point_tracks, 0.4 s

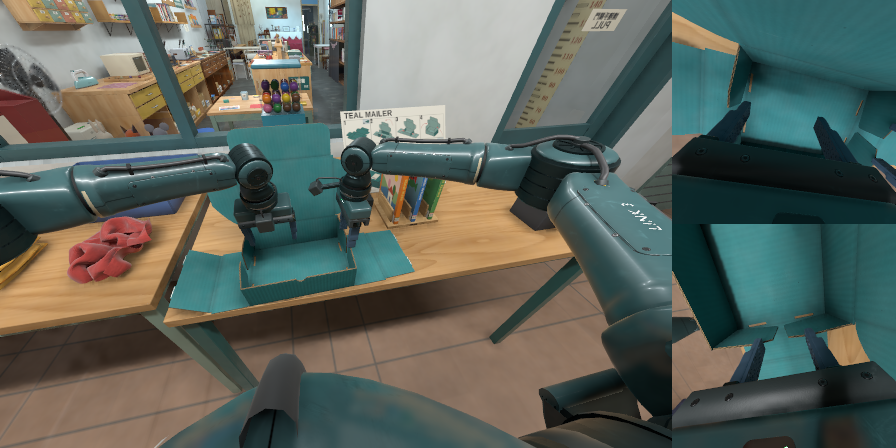R 29 25 574, -8 75 66, -26 -65 71, 57. L -153 31 548, -3 62 78, 97 -16 16, 89. Base. Head -11 41. Camera 488, 0 -75 -66
0: (352.7, 193.6, 0.495)
1: (351.0, 243.5, 0.546)
2: (342.3, 222.9, 0.601)
10: (261.1, 201.6, 0.454)
11: (294.8, 232.2, 0.556)
12: (249.2, 239.6, 0.539)
base: (0.000, 0.000, 0.000)
head: (-0.199, 0.719)

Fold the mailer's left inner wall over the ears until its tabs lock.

0: (352.0, 198.4, 0.508)
1: (351.2, 247.3, 0.557)
2: (342.4, 226.9, 0.614)
10: (223.3, 203.2, 0.438)
11: (260.1, 235.6, 0.536)
12: (226.6, 241.9, 0.526)
head: (-0.198, 0.719)
